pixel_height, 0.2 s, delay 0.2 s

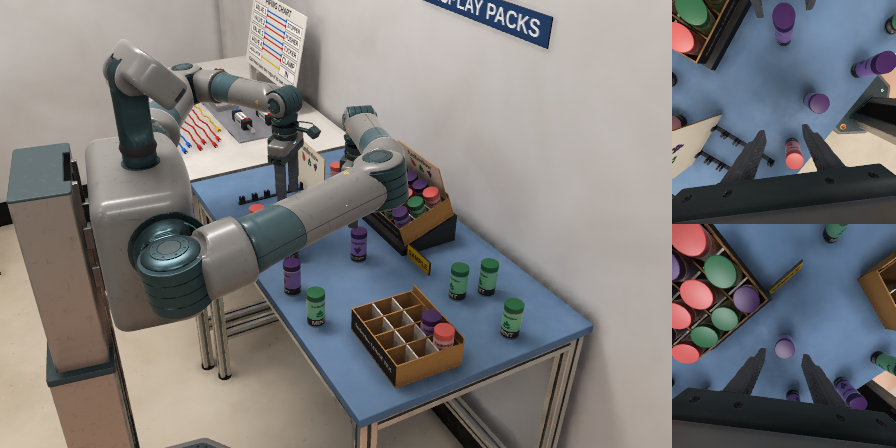R 54 893 1481, 0 100 0, -34 0 -94, 66. L -129 883 1577, 0 100 0, -33 0 -94, 66. Base. Camera 1025, 0 53 85, 100 0 0

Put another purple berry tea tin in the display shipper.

R357228092 L287193142 B500500500
